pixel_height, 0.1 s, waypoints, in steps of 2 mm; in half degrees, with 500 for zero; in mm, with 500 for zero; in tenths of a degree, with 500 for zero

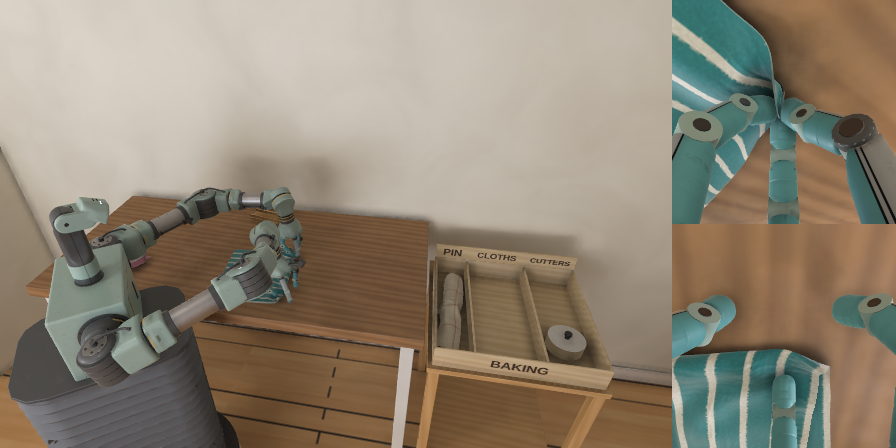R -192 1003 1095, 21 98 -4, -64 10 -76, 70, tips 0 -43 147, 37 21 147, -37 22 147. L -177 1003 1319, 14 99 0, 56 -8 83, 0, tips 0 5 148, 9 -8 148, -6 -4 148. Base. Camera 1880, -1 55 83, 100 2 0

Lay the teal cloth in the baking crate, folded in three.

R286291438500500502501t500500500i500500501m500500500 L295251438500500500513t500482490i479515486m521512485 B500500500
